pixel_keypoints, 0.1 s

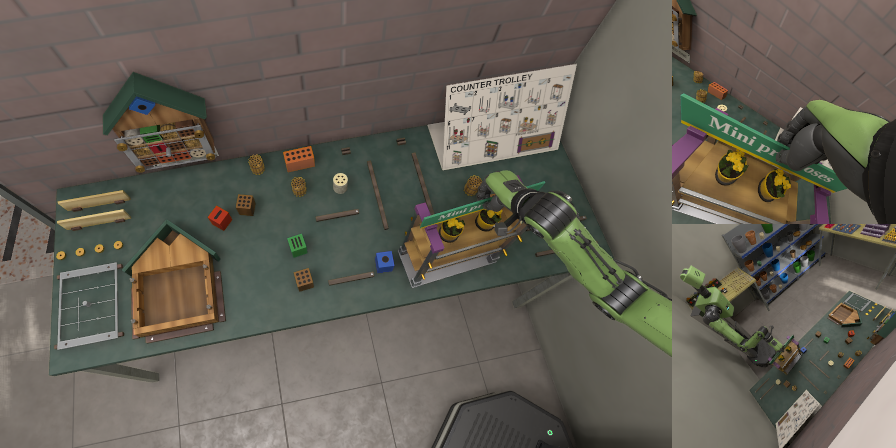R 344 -51 1045, -5 30 95, -23 -93 28, 0, tips 14 40 124, 23 53 125, 6 54 125, -10 37 60. Base. Camera 1381, -1 -38 -92

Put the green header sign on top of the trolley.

R667437504647472504645461504t507537479i496480490m499481489r500500500 B500500500
